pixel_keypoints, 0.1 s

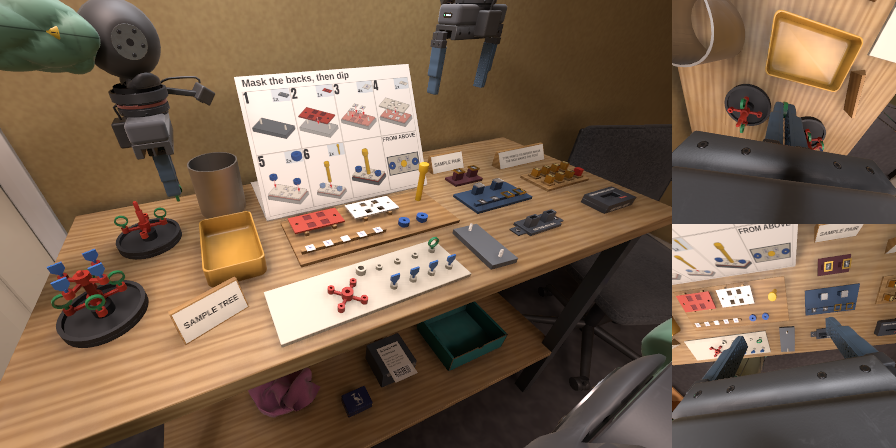R 228 -263 579, 0 81 58, 88 -28 39, 110. L -269 -62 509, 0 81 58, 40 53 -75, 5. Camera 391, 0 -81 -58

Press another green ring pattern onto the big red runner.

R637172501594295500644284500 L279338514308451516309443508
